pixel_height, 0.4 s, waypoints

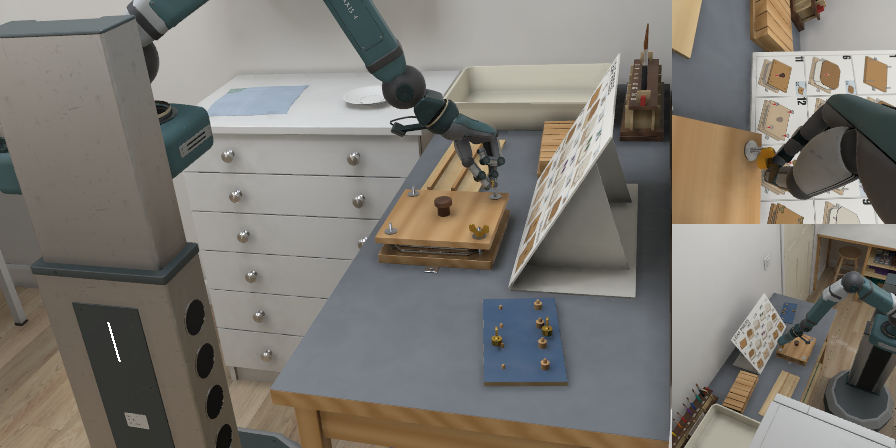R 205 618 1368, 23 90 -38, 88 -2 48, 0, tips 16 40 124, 17 53 125, 6 45 63. Base. Camera 711, -5 44 90, 99 12 0

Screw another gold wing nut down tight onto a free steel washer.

R464180091495491498501t502510496i502489496m500500500 B500500500
